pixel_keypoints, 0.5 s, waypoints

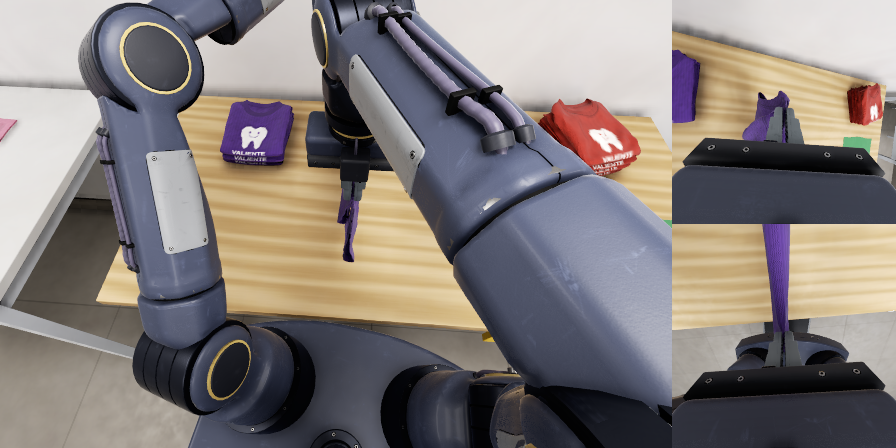R 24 -48 463, 1 50 87, 100 6 -4, 3. L 50 -374 648, 34 9 94, 94 -12 -32, 4. Base. Head 12 60. Camera 1546, 0 -50 -87

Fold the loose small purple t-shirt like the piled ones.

R520350492509446494522447495 L505148494531213494516219497 B500500500
